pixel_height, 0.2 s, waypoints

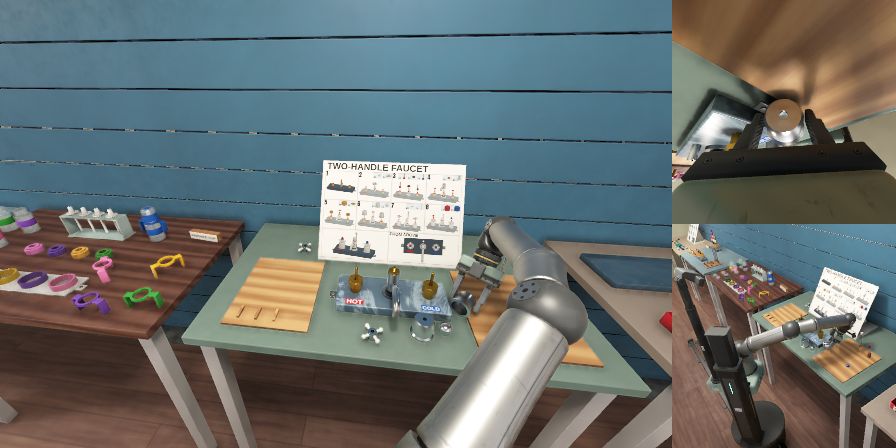R 367 559 550, -40 84 -36, 67 0 -74, 59. Base. Camera 595, 0 49 87, 100 0 0

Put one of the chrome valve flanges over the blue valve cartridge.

R464300036500500500482 B500500500
